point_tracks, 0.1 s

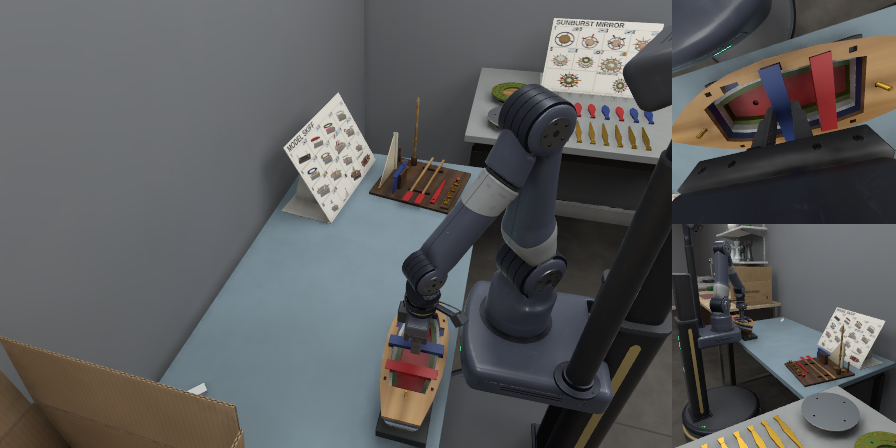R 180 264 1087, 4 77 64, -29 62 -73, 23. Base. Camera 1788, -4 -77 -64
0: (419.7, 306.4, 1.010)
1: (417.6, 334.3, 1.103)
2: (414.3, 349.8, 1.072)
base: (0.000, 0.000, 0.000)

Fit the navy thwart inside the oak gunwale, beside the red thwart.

0: (419.4, 308.3, 1.013)
1: (416.4, 340.1, 1.097)
2: (414.9, 347.3, 1.083)
